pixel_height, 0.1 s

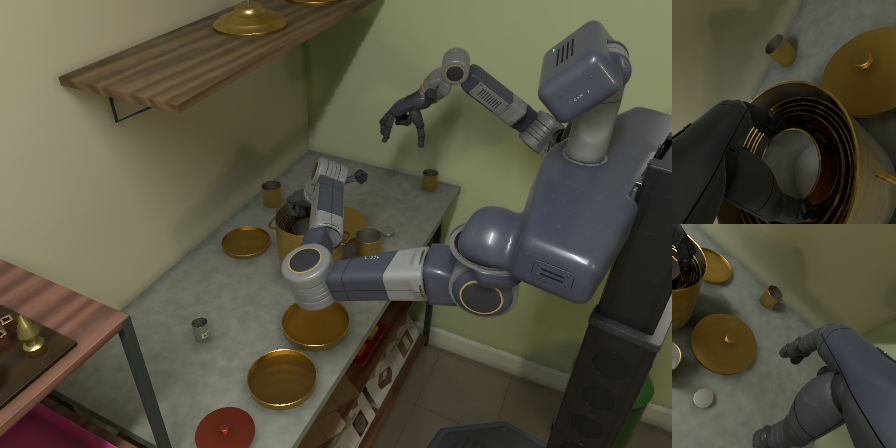R 167 681 1328, 0 100 0, -91 0 41, 83, tips 15 -2 125, 23 96 127, 6 95 125, -10 40 66, -21 39 59. L -79 833 1155, -7 100 -3, 48 1 -88, 80, tips 15 -1 125, 24 -96 127, 6 -96 125, -10 -43 56, -22 -42 51. Base. Camera 970, -1 58 81, 100 1 0

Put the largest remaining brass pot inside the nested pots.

R402138289500500500503t500500500i500506499m500500500r500500501l500499501 L309225137500500500496t500498500i500501500m500501500r499500500l500500500
